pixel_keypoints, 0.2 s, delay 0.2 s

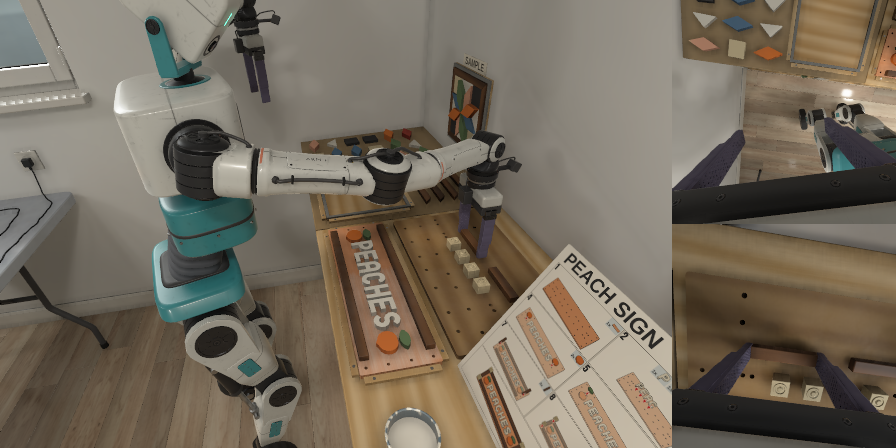R 352 41 989, 8 82 56, 14 55 -82, 101. L -236 -406 1183, 8 82 56, 41 49 -77, 128. Base. Camera 635, -8 -82 -56

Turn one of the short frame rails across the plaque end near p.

R639444482623489479644524488 B500500500
